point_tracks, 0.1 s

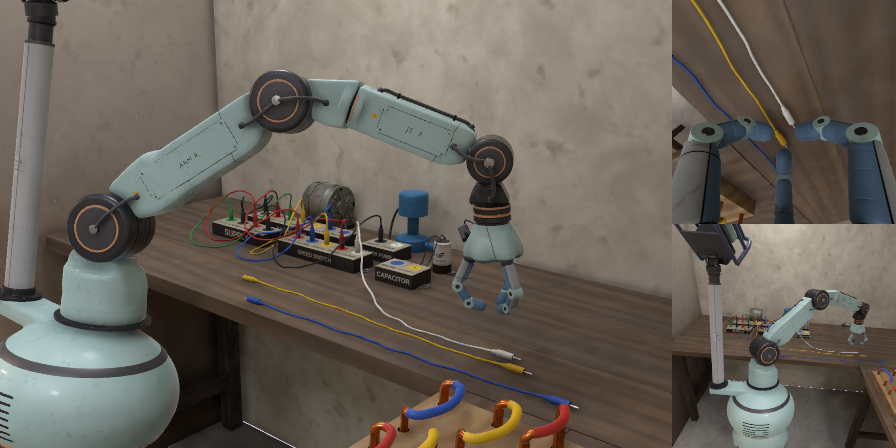R 263 142 1287, 7 98 20, 99 -4 -16, 28, tips 0 -22 133, 19 11 133, -19 11 133. Base. Camera 560, -1 -96 -26
0: (491.9, 238.3, 1.263)
1: (479.5, 309.1, 1.291)
2: (508.8, 308.5, 1.284)
3: (0.000, -0.022, 0.133)
4: (0.019, 0.011, 0.133)
5: (-0.019, 0.011, 0.133)
base: (0.000, 0.000, 0.000)

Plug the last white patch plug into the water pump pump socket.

0: (497.7, 249.5, 1.248)
1: (485.5, 320.9, 1.276)
2: (515.5, 320.8, 1.266)
